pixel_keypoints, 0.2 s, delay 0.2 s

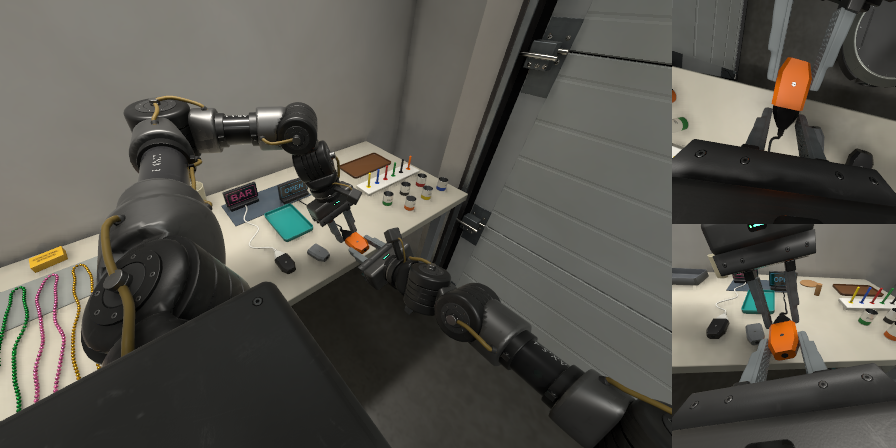R 61 54 669, -49 -30 82, 77 -59 25, 39. L 25 22 704, 34 73 59, -77 58 -27, 34. Camera 1372, 0 -75 -66

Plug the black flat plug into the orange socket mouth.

R555562505515539505530521501 L496459485511520488517513476
